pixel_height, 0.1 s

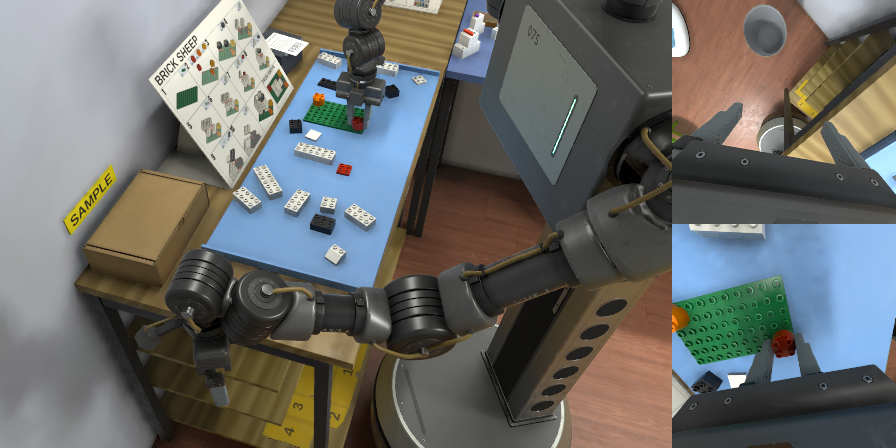R 85 889 1145, 0 100 0, 95 0 -30, 30. L -157 815 430, 0 100 0, -18 0 98, 110. Base. Camera 927, 2 75 67, 100 -3 0

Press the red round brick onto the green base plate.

R357122030500500500470 L218362112
